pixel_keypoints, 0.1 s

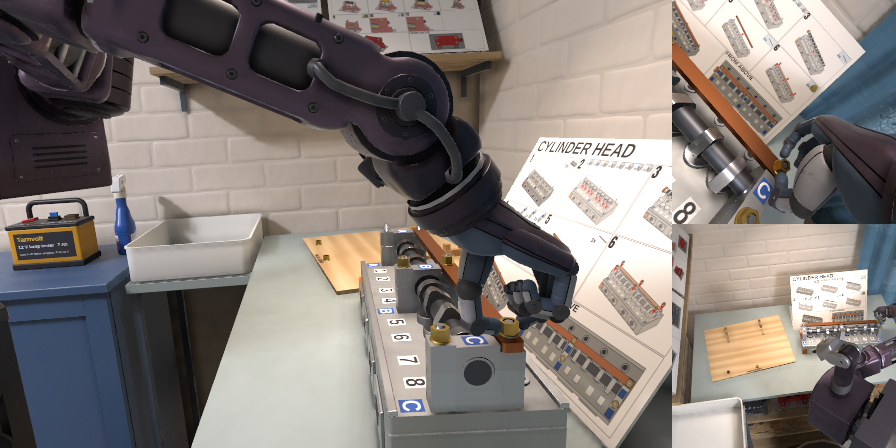R 138 87 345, 5 98 21, 98 -9 15, 9, tips 12 24 90, 18 54 92, 6 37 59, -8 34 53, -18 33 48. Base. Camera 294, -5 -98 -21

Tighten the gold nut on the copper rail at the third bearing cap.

R677438500658665501686659499t492503500i507495499m500500500r500500499l500500500 B500500500
